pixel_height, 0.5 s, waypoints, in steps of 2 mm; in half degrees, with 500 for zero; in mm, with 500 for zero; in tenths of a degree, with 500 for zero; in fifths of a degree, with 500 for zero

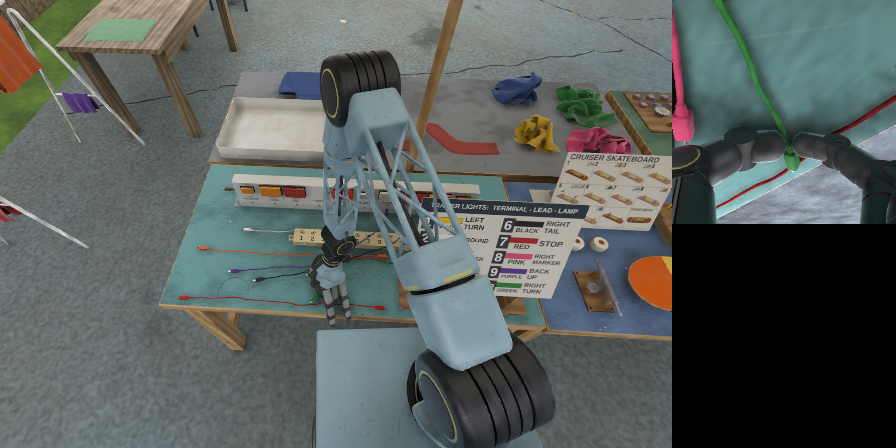R -57 1055 407, -23 94 -24, 58 -7 -81, 5, tips 0 -11 155, 30 123 159, 0 17 159, -30 115 165. Base. Head -2 57. Camera 1908, 0 83 55, 100 0 0

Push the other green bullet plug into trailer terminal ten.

R318291426501501503530t500477504i500502498m500507502r500510492 B500500500 E500500
